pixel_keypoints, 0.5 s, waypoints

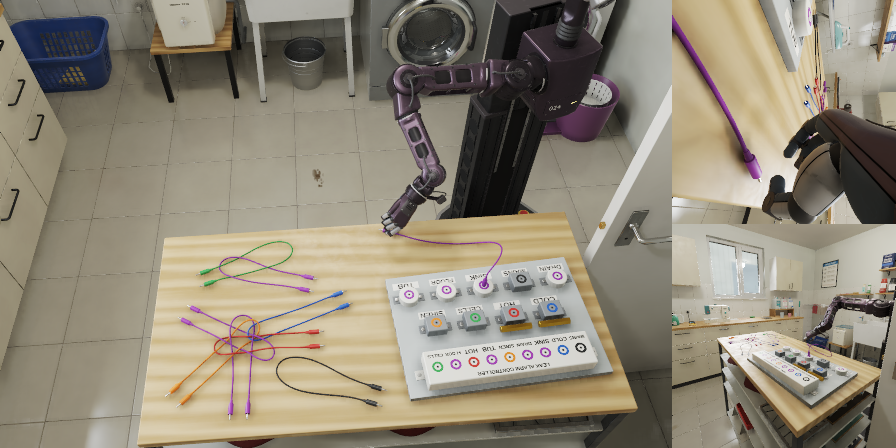R 146 5 1748, -56 33 76, -33 75 -57, 12, tips 14 22 91, 14 57 92, 6 37 62, -8 34 56, -17 33 50. Base. Camera 1427, -3 -61 -79

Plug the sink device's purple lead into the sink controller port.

R576490513550505511547515514t501508497i501493497m500500498r500500498l500500498 B500500500
